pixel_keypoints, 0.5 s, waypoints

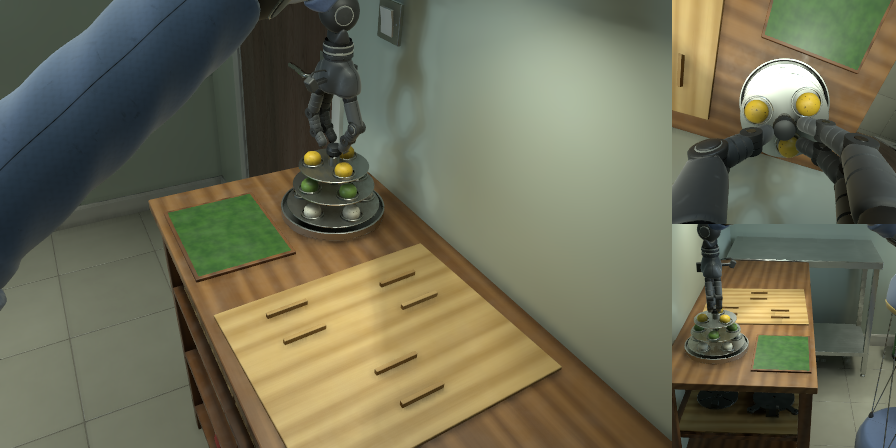R 0 -179 1181, -2 82 57, -68 -43 59, 29, tips 0 -25 176, 15 26 178, -15 27 178. Base. Camera 710, 3 -82 -57

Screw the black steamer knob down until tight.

R499290502511370519486373486t500497500i500500500m500500500 B500500500
